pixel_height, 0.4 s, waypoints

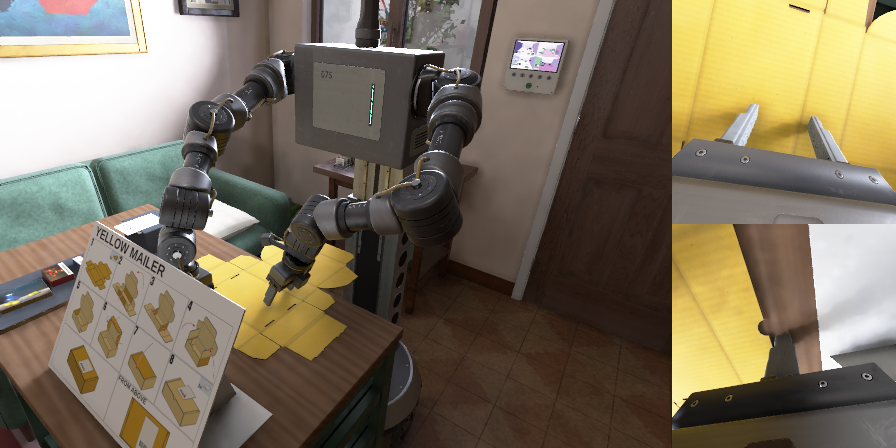R -300 617 687, 0 100 0, -59 0 -81, 0. L -117 611 805, -35 90 25, 59 0 81, 70. Base. Camera 629, 2 46 89, 100 -4 0

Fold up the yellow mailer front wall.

R195321010 L279293012500500499501 B500500500
